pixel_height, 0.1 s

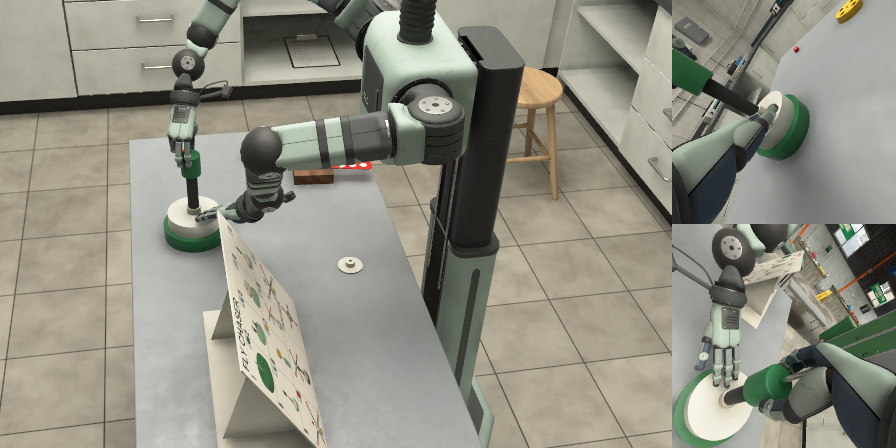R -282 1081 1611, 0 100 0, -12 0 -99, 35, tips 12 13 104, 20 62 106, 5 59 105, -8 35 47. L -182 1245 1550, -6 100 4, 81 7 -58, 25, tips 47 -87 62, 23 -120 82, 3 -129 86, -15 -122 82. Base. Camera 1292, 2 61 79, 100 -4 0

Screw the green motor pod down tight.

R187157211500555500486t503520496i498487497m500491497r500500500 L234240036496500493485i500500500m499525519r500501500 B500500500
